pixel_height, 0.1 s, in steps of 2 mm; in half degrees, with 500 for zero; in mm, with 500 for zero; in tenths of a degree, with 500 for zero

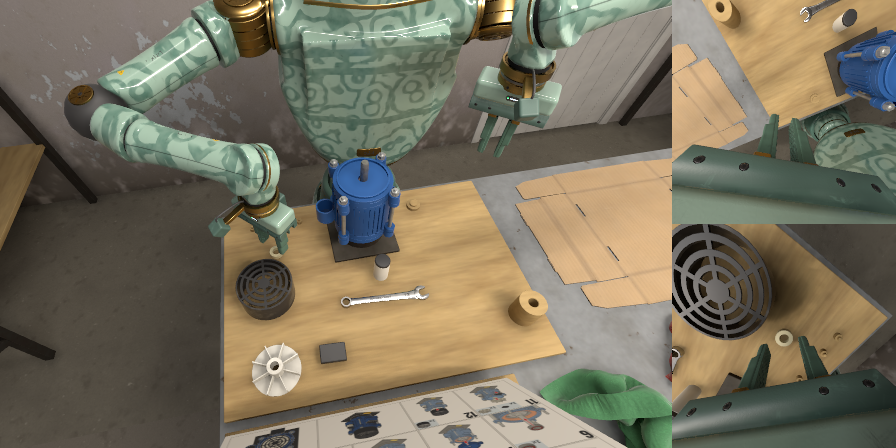R -140 605 395, 1 100 0, -83 0 55, 40. L 256 419 463, -1 100 0, -88 -1 47, 16. Base. Camera 1483, -2 81 59, 100 2 0

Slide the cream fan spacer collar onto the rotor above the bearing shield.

R273243434 L490146532500500500500 B500500500
